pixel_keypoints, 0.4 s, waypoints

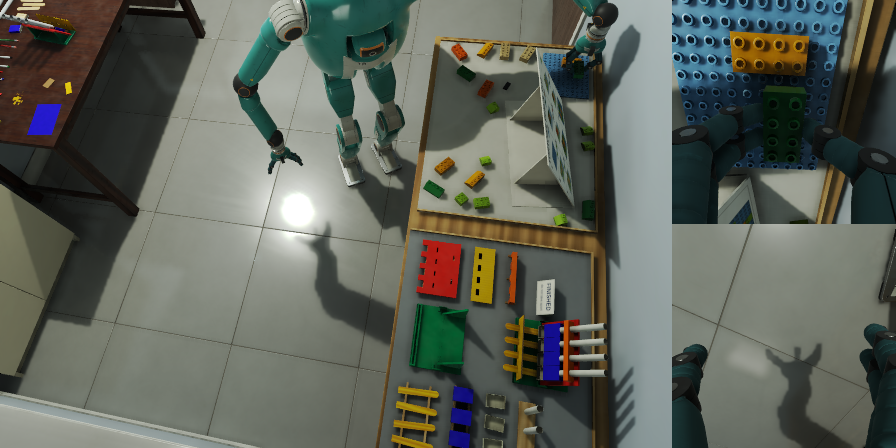R -233 -263 2303, 10 41 91, 94 -33 5, 126, tips 0 -75 146, 12 74 147, -12 74 147. L 853 -548 1756, 10 40 91, 98 14 -17, 25, tips 0 21 145, 12 -22 146, -12 -21 146. Base. Camera 2304, -10 -40 -91

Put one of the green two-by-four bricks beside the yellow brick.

R444393500i500500500m500500500 L752233511744269511735269509t500470484i500524490m500525489 B500500500
